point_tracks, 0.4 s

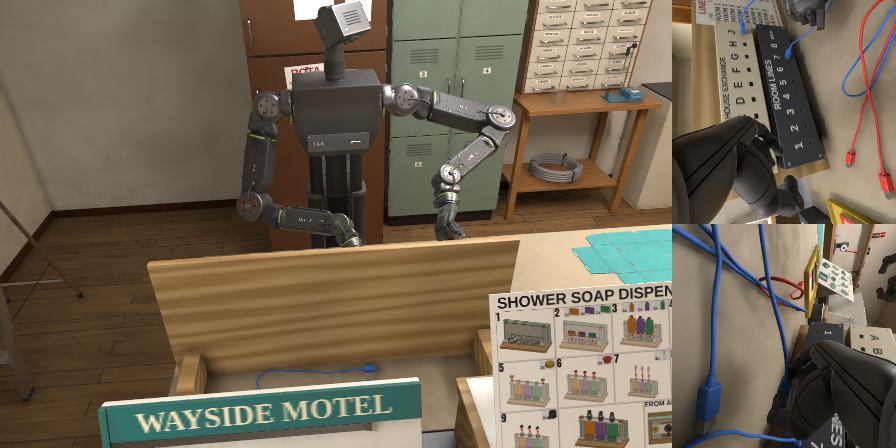R 84 188 1477, -16 96 -22, 97 10 -23, 5, tips 15 26 90, 16 49 92, 5 38 52, -9 35 48, -18 34 43. L 339 60 1415, 53 84 -8, 72 -40 57, 16, tips 14 -19 91, 14 -60 91, 5 -37 63, -8 -34 55, -18 -33 50. Base. Camera 1019, -4 -84 -54
0: (369.5, 247.4, 1.504)
1: (359.5, 286.7, 1.480)
2: (367.9, 287.9, 1.474)
3: (0.015, 0.026, 0.090)
4: (0.016, 0.049, 0.092)
5: (0.005, 0.038, 0.052)
6: (-0.009, 0.035, 0.048)
7: (-0.018, 0.034, 0.043)
10: (432.5, 208.6, 1.424)
11: (459.6, 241.8, 1.425)
12: (452.1, 247.3, 1.404)
13: (0.014, -0.019, 0.091)
14: (0.014, -0.060, 0.091)
15: (0.005, -0.037, 0.063)
16: (-0.008, -0.034, 0.055)
17: (-0.018, -0.033, 0.050)
base: (0.000, 0.000, 0.000)

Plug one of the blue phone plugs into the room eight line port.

0: (334.5, 255.9, 1.444)
1: (334.0, 298.3, 1.415)
2: (341.1, 297.8, 1.416)
3: (0.018, 0.046, 0.079)
4: (0.020, 0.030, 0.077)
6: (-0.009, 0.036, 0.047)
7: (-0.018, 0.035, 0.042)
10: (432.1, 208.6, 1.423)
11: (459.4, 241.8, 1.425)
12: (451.8, 247.3, 1.404)
17: (-0.017, -0.032, 0.050)
